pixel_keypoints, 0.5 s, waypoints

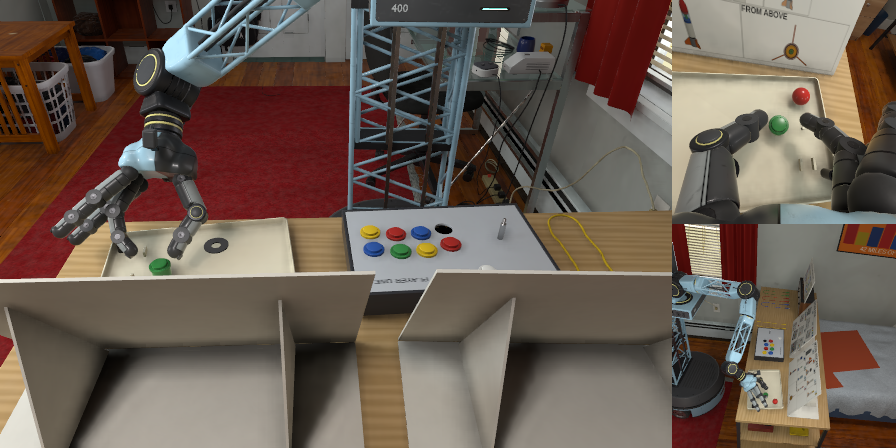R -282 31 759, 0 97 -23, -99 -3 -11, 43, tips 0 -34 176, 30 124 157, 0 32 178, -30 125 156. Camera 537, 0 -81 -59

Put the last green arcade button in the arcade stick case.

R330442521346551522302549521t500500500i500500500m500500500r500500500
